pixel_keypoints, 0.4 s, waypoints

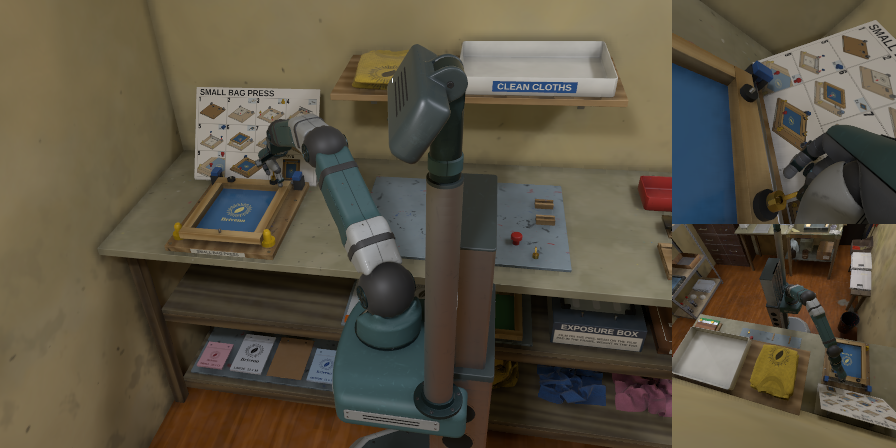R -190 -142 1871, 16 75 64, -54 -48 69, 42, tips 16 9 123, 15 89 124, 6 43 74. Base. Camera 1004, -7 -82 -57

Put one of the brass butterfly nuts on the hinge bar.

R428381499443436498432421501t500491500i500500500m500500500 B500500500
